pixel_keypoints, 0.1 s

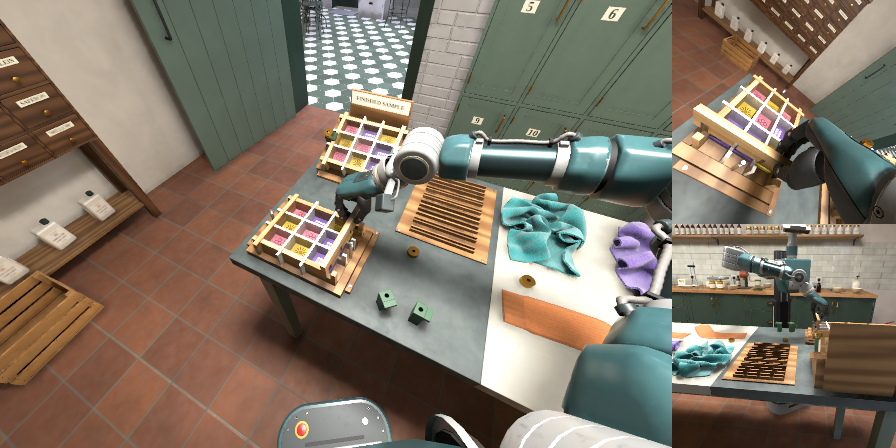R 38 -15 578, 1 63 78, -89 -35 29, 7, tips 15 36 125, 24 58 125, 7 58 126, -10 40 63, -20 36 58. Base. Camera 555, 0 -63 -78

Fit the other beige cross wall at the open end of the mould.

R521430507520492505512487501t501515495i499495498m499491496r500500500l501500500
